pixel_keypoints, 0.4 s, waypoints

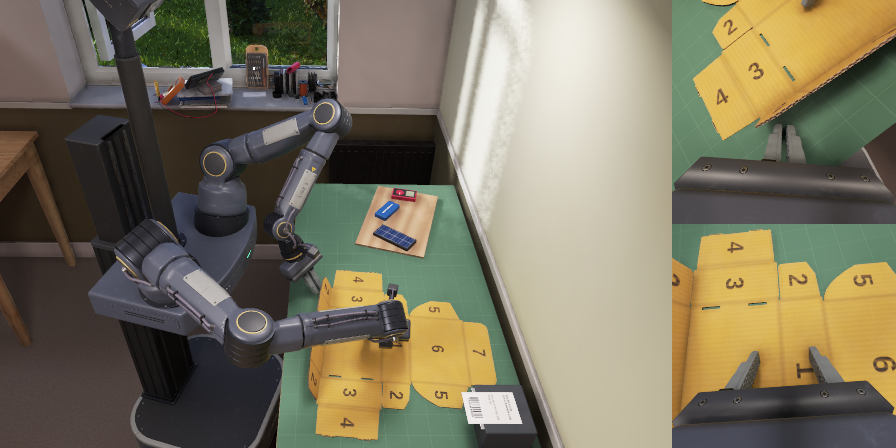R 125 289 1346, 2 36 93, 100 7 -5, 70. L -55 181 1469, 42 78 46, -67 61 -43, 6. Base. Camera 1078, 2 -78 -62

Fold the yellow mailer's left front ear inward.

R549655506528665505564669505 L473545496487599495495587499 B500500500
